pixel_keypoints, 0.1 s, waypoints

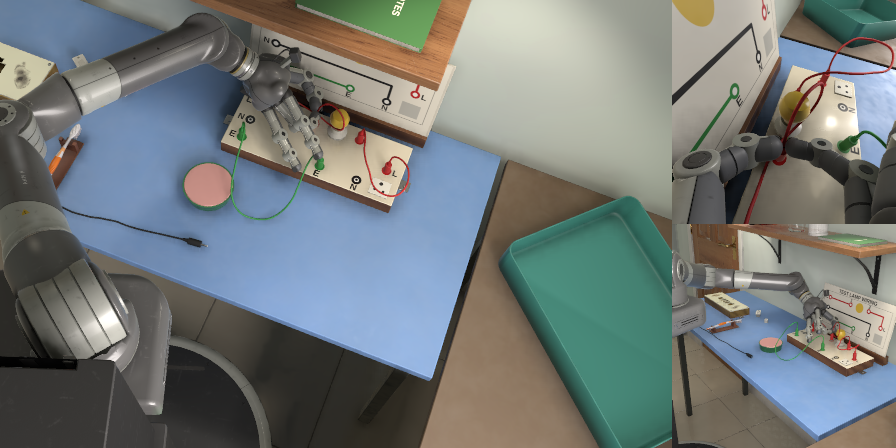R -36 -225 1573, 73 42 53, -11 85 -52, 2, tips 0 -14 158, 30 122 160, 0 11 160, -30 125 157. Base. Camera 1410, 11 -41 -90

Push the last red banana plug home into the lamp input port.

R436288500482330499481338501t500503500i500504496m500496500r500500501 B501500500
